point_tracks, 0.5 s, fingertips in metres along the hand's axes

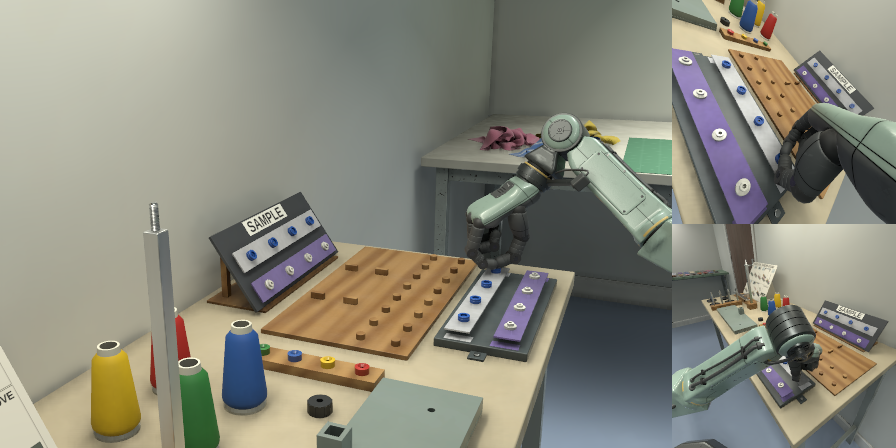R 282 80 1278, 1 96 29, -99 4 -10, 0, tips 22 47 128, 26 62 129, 8 53 81, -14 50 72. Camera 1272, -1 -96 -28
0: (496.2, 203.0, 1.244)
1: (498.2, 267.7, 1.279)
2: (487.3, 268.2, 1.277)
3 thumb: (0.022, 0.047, 0.128)
4 index: (0.026, 0.062, 0.129)
5 middle: (0.008, 0.053, 0.081)
6 ring: (-0.014, 0.050, 0.072)

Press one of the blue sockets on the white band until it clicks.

0: (496.1, 215.2, 1.249)
1: (497.8, 279.2, 1.285)
2: (486.9, 279.7, 1.283)
3 thumb: (0.023, 0.052, 0.126)
4 index: (0.026, 0.058, 0.128)
5 middle: (0.008, 0.053, 0.079)
6 ring: (-0.014, 0.051, 0.070)
